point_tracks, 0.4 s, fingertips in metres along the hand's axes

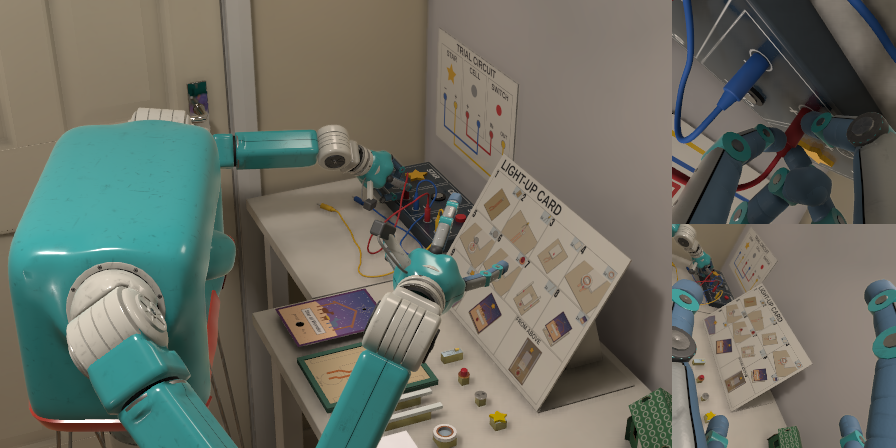R 136 37 1400, 30 -38 88, 94 24 -22, 126, tips 0 -73 123, 72 0 123, 0 72 123, -72 0 123. L 144 -83 2352, 70 32 63, -51 85 14, 0, tips 0 25 123, 7 0 123, 0 17 79, -9 0 124. Base. Camera 1159, -2 -87 -50
0: (421.0, 293.7, 1.295)
1: (387.8, 238.0, 1.416)
2: (500.7, 267.0, 1.384)
3 thumb: (0.000, -0.073, 0.123)
4 index: (0.072, 0.000, 0.123)
5 middle: (0.000, 0.072, 0.123)
6 ring: (-0.072, 0.000, 0.123)
10: (364.5, 163.3, 2.275)
11: (401.2, 187.6, 2.353)
12: (406.2, 179.5, 2.350)
13 thumb: (0.000, 0.025, 0.123)
14 index: (0.007, 0.000, 0.123)
15 middle: (0.000, 0.017, 0.079)
16 ring: (-0.009, 0.000, 0.124)
base: (0.000, 0.000, 0.000)

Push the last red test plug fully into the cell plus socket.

0: (421.3, 293.4, 1.295)
1: (388.1, 237.7, 1.416)
2: (501.0, 266.7, 1.384)
10: (365.2, 161.9, 2.274)
11: (401.8, 186.6, 2.351)
12: (406.8, 178.5, 2.348)
13 thumb: (0.000, 0.025, 0.124)
14 index: (0.006, 0.000, 0.123)
15 middle: (0.000, 0.017, 0.080)
16 ring: (-0.002, 0.000, 0.121)
